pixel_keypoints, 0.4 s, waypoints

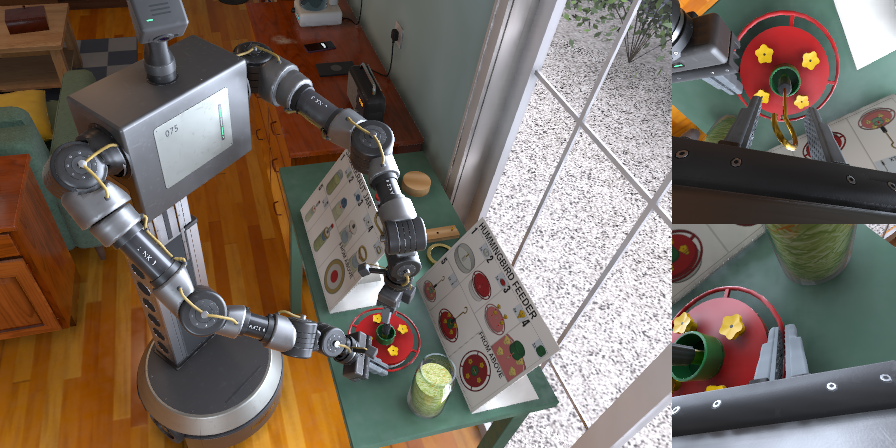R 120 377 1423, 70 48 53, -12 81 -58, 5. L 139 220 1396, -6 68 73, 50 -61 61, 48. Camera 1324, 6 -68 -73

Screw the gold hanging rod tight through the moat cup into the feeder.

R514690500545710498545720501 L560584501554621492553633510
